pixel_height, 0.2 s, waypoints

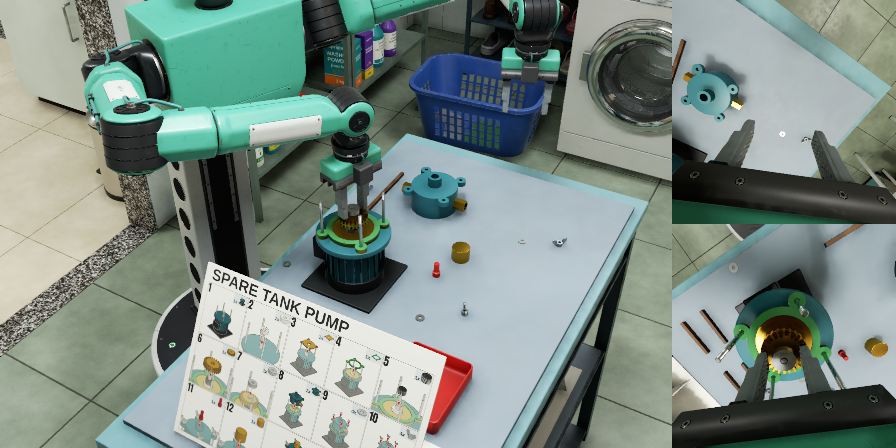R -5 932 1246, 0 100 0, 78 0 63, 37. L 357 863 1482, 0 100 0, 98 0 -18, 68. Base. Camera 1123, -2 61 79, 100 4 0

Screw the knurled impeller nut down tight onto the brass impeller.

R352207191501444501500 L524106260500500500500 B500500500
